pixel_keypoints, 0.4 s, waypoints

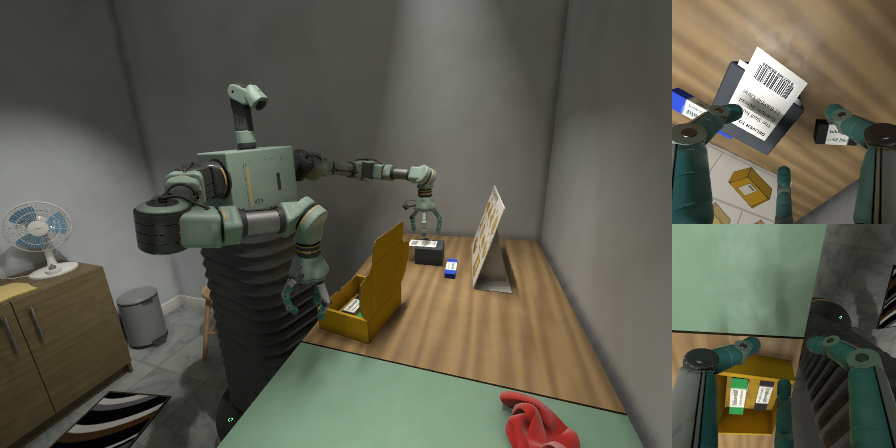R -64 207 780, 0 94 35, -68 -26 69, 61, tips 0 -39 147, 33 19 146, -33 19 147. L 395 26 1376, 8 97 24, -65 -13 75, 103, tips 0 60 147, 52 -30 147, -52 -30 147. Base. Camera 561, -7 -96 -28

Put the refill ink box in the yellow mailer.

R472558500483632503465612497t500500500i500500500m501500500 L588464572576497574600505572t500500500i501500500m500500500 B500500500
